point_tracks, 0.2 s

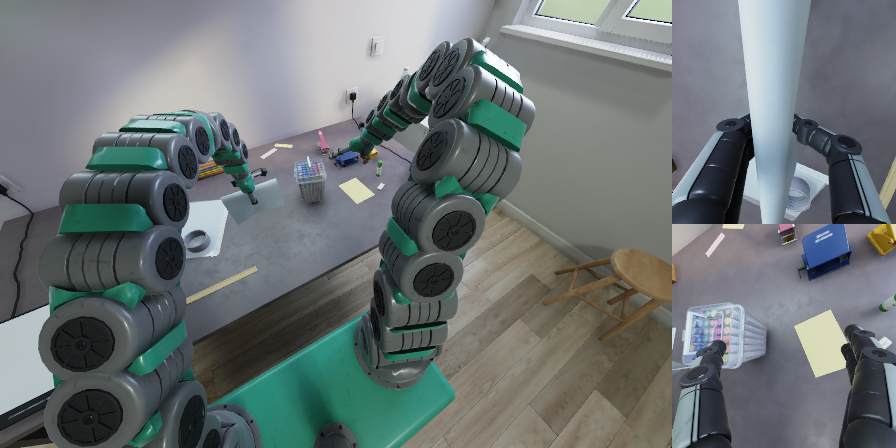R 54 -266 905, -36 16 92, 93 -3 37, 126, tips 0 -75 146, 12 74 147, -12 74 147. L -319 -99 875, -2 47 88, 44 80 -42, 0, tips 0 10 143, 12 -3 144, -12 -3 145. Camera 735, 0 -62 -78
0: (362.4, 142.4, 0.794)
1: (331.5, 155.7, 0.878)
2: (364.3, 158.4, 0.931)
3: (0.000, -0.075, 0.146)
4: (0.012, 0.074, 0.147)
5: (-0.012, 0.074, 0.147)
10: (242.8, 177.7, 0.769)
11: (253.9, 199.7, 0.870)
12: (252.5, 195.8, 0.879)
13: (0.000, 0.010, 0.143)
14: (0.012, -0.003, 0.144)
15: (-0.012, -0.003, 0.145)

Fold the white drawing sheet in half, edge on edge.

0: (364.9, 145.1, 0.793)
1: (332.8, 159.7, 0.869)
2: (364.2, 159.5, 0.932)
10: (247.6, 180.8, 0.759)
11: (259.4, 201.2, 0.864)
12: (258.5, 197.0, 0.872)
13: (0.000, 0.008, 0.142)
14: (0.012, -0.001, 0.143)
15: (-0.012, -0.001, 0.143)
